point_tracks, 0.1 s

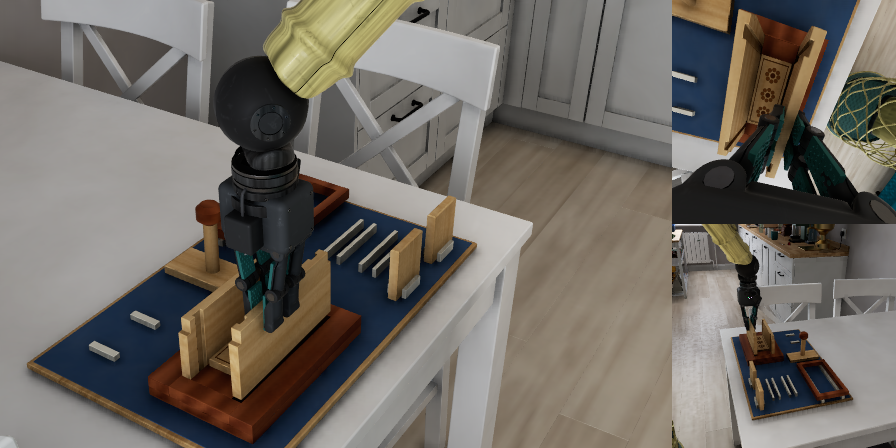R -68 83 967, 0 84 55, 85 29 -44, 12. Camera 1448, 2 -85 -52
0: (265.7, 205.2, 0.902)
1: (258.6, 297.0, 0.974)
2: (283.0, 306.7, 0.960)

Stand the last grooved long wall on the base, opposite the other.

0: (265.1, 208.3, 0.905)
1: (263.1, 301.6, 0.974)
2: (278.5, 307.7, 0.965)
